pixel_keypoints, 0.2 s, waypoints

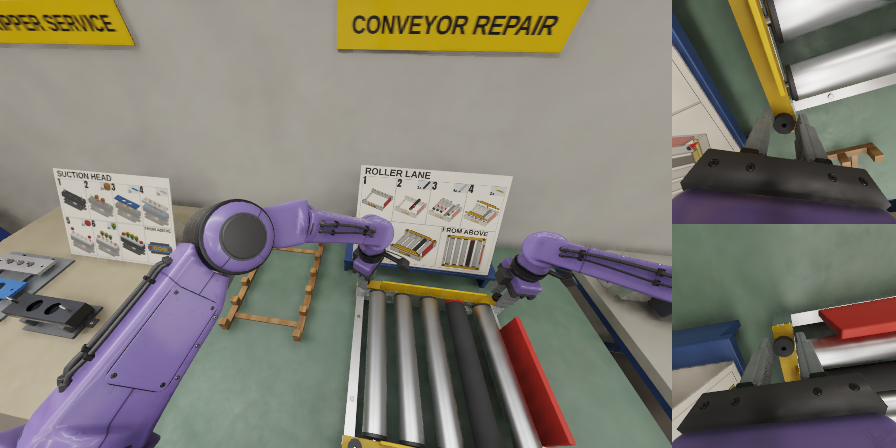R 467 208 641, 0 73 69, -14 68 -72, 34. L 92 170 683, 0 72 69, -60 55 -58, 34. Base. Camera 687, 0 -73 -69

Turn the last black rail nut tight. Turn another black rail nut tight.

R685571501656594501666620500 L533545500525592497531572503
